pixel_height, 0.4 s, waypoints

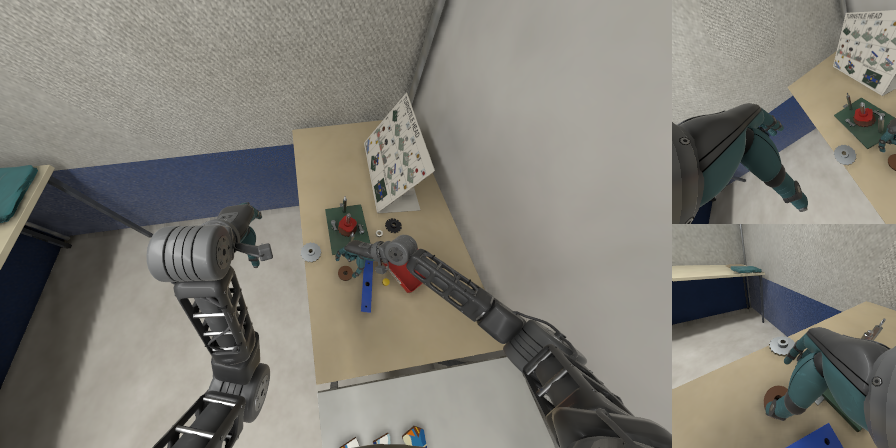R 36 764 225, -34 88 -33, -70 0 71, 45, tips 15 6 124, 15 88 126, 6 44 74, -10 41 66. L -182 468 203, 0 100 0, 15 0 -99, 96, tips 15 12 123, 21 -106 124, 4 -106 125, -13 -107 122. Base. Head -9 63. Camera 847, 0 89 46, 100 0 0

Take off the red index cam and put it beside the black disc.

R348233173500515500499t500500500m500500500r500500500 L255237380 B500500500 E500500
